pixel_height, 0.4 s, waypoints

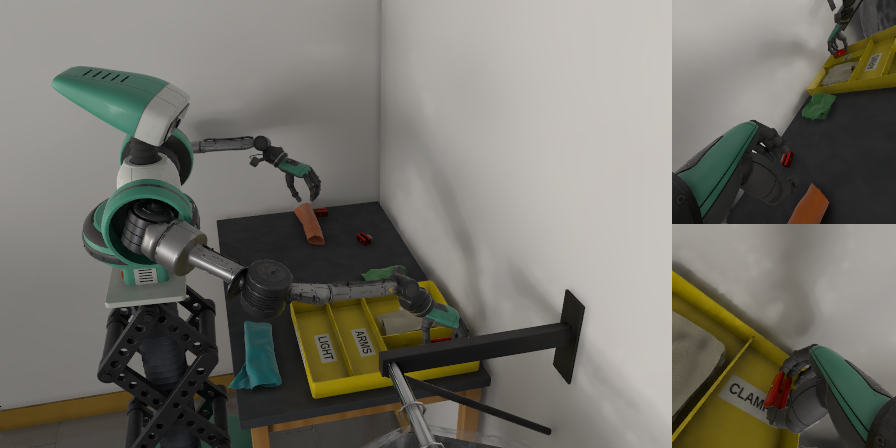R 239 1004 1266, 4 100 1, 98 -4 21, 51, tips 15 13 124, 21 79 125, 4 79 125, -13 71 122, -28 74 109. L -121 884 1864, 24 97 -10, -89 26 37, 34, tips 15 -22 124, 21 -71 125, 4 -72 125, -13 -72 122, -28 -74 109. Base. Camera 1069, -1 47 88, 100 3 0

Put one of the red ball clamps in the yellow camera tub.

R441343046500500500485t502515499i500491499m500494499r500500500l500500500 L304197184500500500501t500501501i500500501m500500500r500501500l500501500 B500500500
